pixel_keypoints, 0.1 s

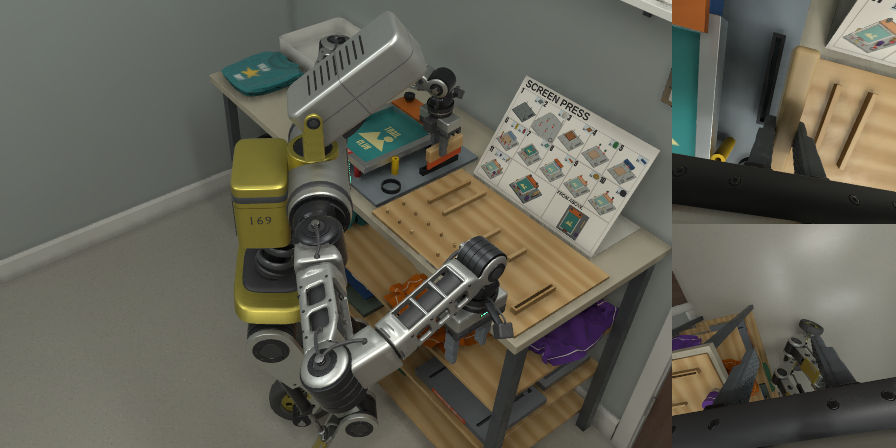R 226 213 1257, 0 75 66, -81 39 -43, 60. L 278 -203 1950, 7 72 69, 58 53 -61, 20. Base. Camera 2051, -1 -75 -66

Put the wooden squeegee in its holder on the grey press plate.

R636611500 L598328512600386514593379510 B500500500
